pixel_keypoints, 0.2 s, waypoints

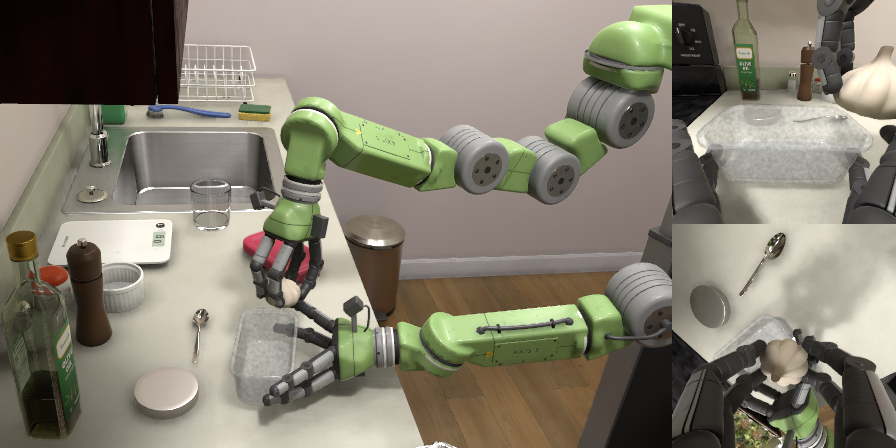R -82 103 1003, -19 94 26, 55 -12 83, 38, tips 19 -26 146, 18 28 146, -18 26 146, -18 -28 146. L -93 190 967, -100 5 3, 0 -47 88, 126, tips 18 101 127, 18 -103 128, -18 -80 144, -18 82 143. Camera 680, 7 -88 -47

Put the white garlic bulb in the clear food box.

R464500483446620477456610471t500510497i501484496m501487497r501516496 L532680514460643522448734526t500501499i500500500m500517506r500485506
